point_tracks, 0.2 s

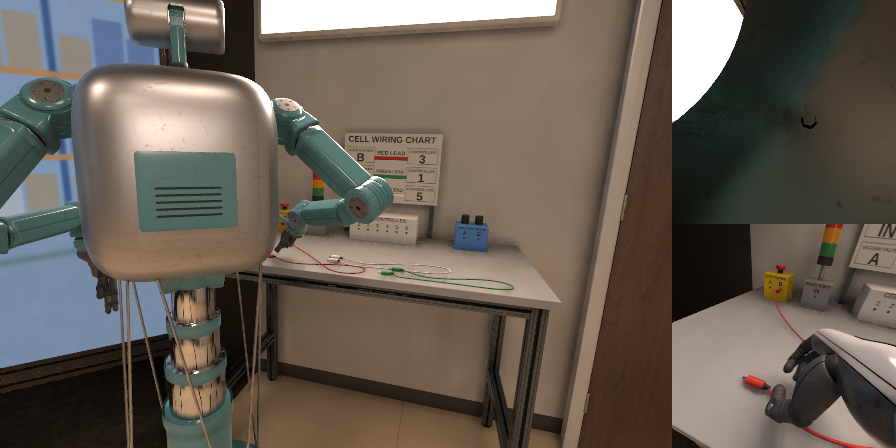R -193 90 1251, -56 76 32, 27 -19 94, 12, tips 17 28 107, 17 66 108, 6 43 74. L -567 191 900, 30 88 -38, 27 -46 -85, 96, tips 15 12 123, 21 -106 124, 4 -106 125. Base. Camera 1228, 3 -98 -20
0: (297.3, 222.6, 1.213)
1: (276.9, 250.5, 1.236)
2: (280.7, 248.1, 1.266)
3: (0.017, 0.028, 0.107)
4: (0.017, 0.066, 0.108)
5: (0.006, 0.043, 0.074)
10: (103.1, 256.0, 0.945)
11: (99.4, 293.3, 0.851)
12: (111.8, 306.3, 0.949)
13: (0.015, 0.012, 0.123)
14: (0.021, -0.106, 0.124)
15: (0.004, -0.106, 0.125)
base: (0.000, 0.000, 0.000)

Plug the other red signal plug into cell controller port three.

0: (295.9, 223.1, 1.215)
1: (275.5, 250.9, 1.238)
2: (279.4, 248.5, 1.268)
3: (0.017, 0.028, 0.106)
4: (0.017, 0.066, 0.107)
10: (103.1, 256.1, 0.945)
11: (99.4, 293.3, 0.851)
12: (111.8, 306.4, 0.949)
